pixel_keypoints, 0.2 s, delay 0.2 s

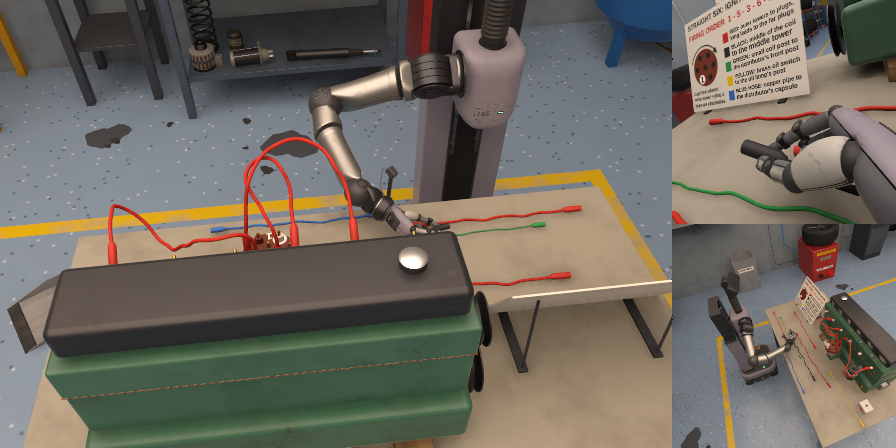R 234 11 1438, 94 15 29, 10 72 -69, 0, tips 20 33 104, 18 55 107, 4 29 63, -8 32 88. Base. Camera 1102, -4 -69 -72

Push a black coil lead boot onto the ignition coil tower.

R547485489593492492594504488t499516493i499488498m500500501r501497497
